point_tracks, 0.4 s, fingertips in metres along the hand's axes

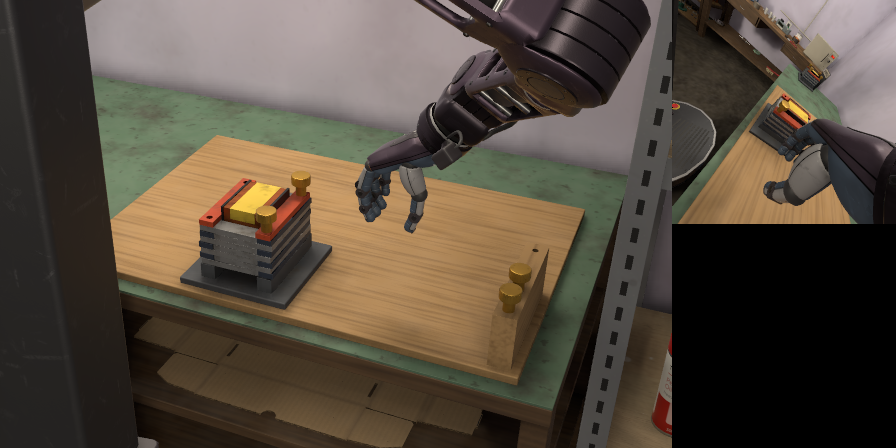R 63 -8 1091, -2 86 51, -86 -27 43, 36, tips 13 15 105, 17 64 105, 3 64 105, -11 64 102, -23 66 91. Base. Camera 700, 1 -86 -51
0: (395.3, 121.1, 1.029)
1: (411.8, 222.8, 1.079)
2: (368.6, 209.5, 1.103)
3 thumb: (0.013, 0.015, 0.105)
4 index: (0.017, 0.064, 0.105)
5 middle: (0.003, 0.064, 0.105)
6 ring: (-0.011, 0.064, 0.102)
7 little: (-0.023, 0.066, 0.091)
base: (0.000, 0.000, 0.000)

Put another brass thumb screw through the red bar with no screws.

0: (491.8, 138.2, 1.005)
1: (501.1, 244.2, 1.049)
2: (462.3, 225.1, 1.084)
3 thumb: (0.013, 0.014, 0.105)
6 ring: (-0.011, 0.063, 0.102)
7 little: (-0.023, 0.066, 0.092)
